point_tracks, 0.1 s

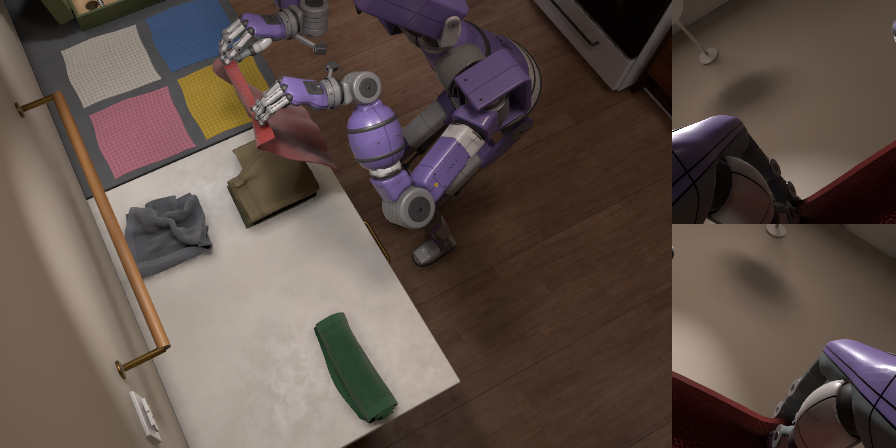R -227 -349 1420, -75 64 15, -38 -22 -90, 0, tips 16 42 124, 21 53 126, 3 49 126, -12 47 121. L -158 -230 1362, -85 47 24, 38 22 90, 0, tips 15 -42 124, 22 -49 125, 3 -48 125, -13 -47 122. Base. Camera 2415, 0 -44 -90
0: (269.6, 19.4, 1.401)
1: (230.6, 60.5, 1.429)
2: (225.7, 56.3, 1.411)
3: (0.016, 0.042, 0.124)
4: (0.021, 0.053, 0.126)
5: (0.003, 0.049, 0.126)
6: (-0.012, 0.047, 0.121)
10: (307.1, 79.0, 1.334)
11: (260.0, 111.7, 1.371)
12: (255.3, 108.0, 1.353)
13: (0.015, -0.042, 0.124)
14: (0.022, -0.049, 0.125)
15: (0.003, -0.048, 0.125)
16: (-0.013, -0.047, 0.122)
base: (0.000, 0.000, 0.000)

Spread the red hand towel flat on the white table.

0: (270.2, 19.4, 1.401)
1: (231.0, 60.5, 1.428)
2: (226.1, 56.4, 1.410)
3: (0.021, 0.081, 0.101)
4: (0.019, 0.027, 0.113)
5: (0.005, 0.034, 0.117)
6: (-0.012, 0.047, 0.122)
10: (307.8, 79.6, 1.333)
11: (260.6, 112.3, 1.370)
12: (256.0, 108.6, 1.352)
13: (0.021, -0.080, 0.101)
14: (0.017, -0.024, 0.112)
15: (0.005, -0.037, 0.118)
16: (-0.013, -0.048, 0.122)
base: (0.000, 0.018, 0.002)
